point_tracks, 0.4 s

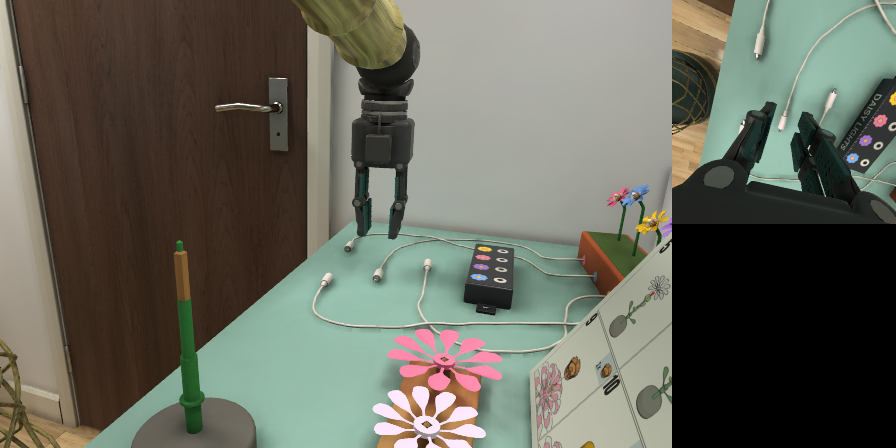R 64 -4 708, -1 96 29, 97 8 -23, 32. Camera 284, 2 -96 -29
0: (382.2, 137.6, 0.672)
1: (361.4, 218.6, 0.714)
2: (396.5, 221.5, 0.702)

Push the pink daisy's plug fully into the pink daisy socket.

0: (382.6, 145.6, 0.677)
1: (362.0, 225.5, 0.719)
2: (396.8, 228.6, 0.706)
